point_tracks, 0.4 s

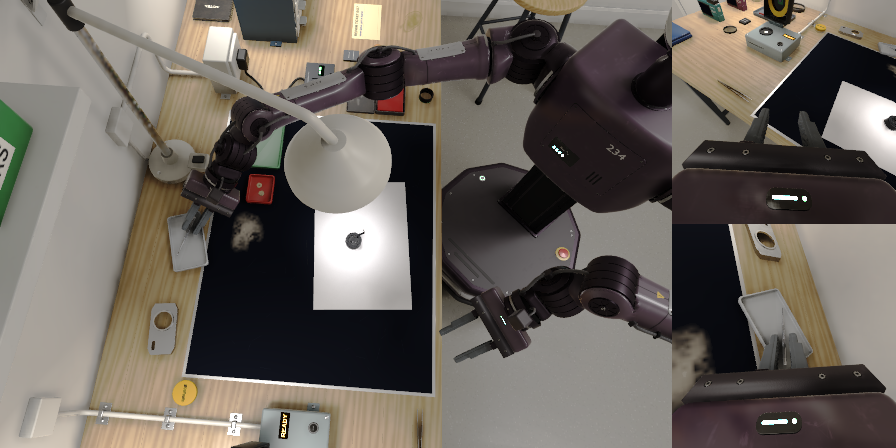R -317 4 1004, -56 72 41, -82 -40 -42, 14. L 217 220 839, -74 52 42, -43 -85 30, 42. Camera 1754, 0 -34 -94
0: (215.5, 183.9, 0.954)
1: (198.1, 228.1, 1.011)
2: (183.4, 221.9, 0.996)
10: (512.1, 314.0, 0.789)
11: (444.5, 327.0, 0.848)
12: (461.6, 358.5, 0.829)

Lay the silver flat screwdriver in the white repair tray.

0: (215.2, 182.5, 0.949)
1: (197.7, 227.0, 1.006)
2: (182.9, 220.7, 0.992)
10: (512.2, 313.9, 0.789)
11: (444.5, 327.0, 0.848)
12: (461.7, 358.5, 0.829)
